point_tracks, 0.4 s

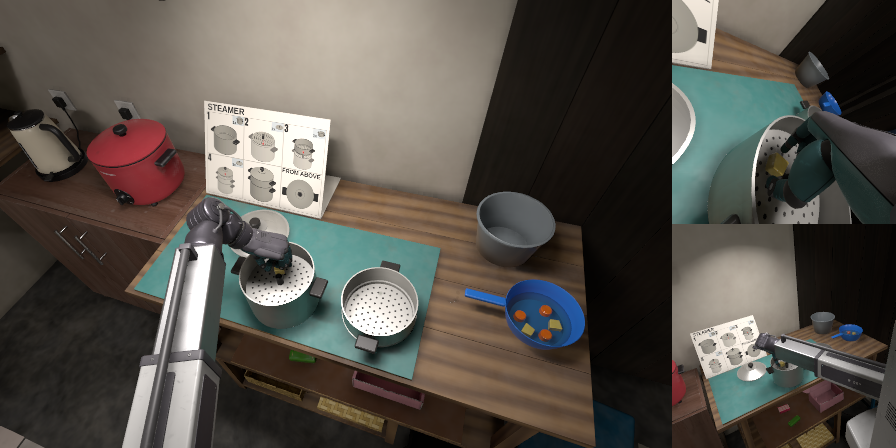R -144 103 947, 10 73 67, 98 -18 6, 19, tips 15 21 122, 16 74 123, 6 36 86, -8 31 77, -18 31 69. Base. Camera 889, -7 -64 -77
0: (267.4, 229.5, 0.867)
1: (270.0, 265.4, 0.946)
2: (285.4, 262.5, 0.949)
3: (0.015, 0.021, 0.122)
4: (0.016, 0.074, 0.123)
5: (0.006, 0.036, 0.086)
6: (-0.008, 0.031, 0.077)
7: (-0.018, 0.031, 0.069)
base: (0.000, 0.000, 0.000)

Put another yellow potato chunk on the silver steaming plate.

0: (276.6, 221.4, 0.807)
1: (282.7, 255.6, 0.897)
2: (298.6, 252.1, 0.896)
3: (0.015, 0.020, 0.122)
4: (0.015, 0.073, 0.123)
7: (-0.018, 0.032, 0.070)
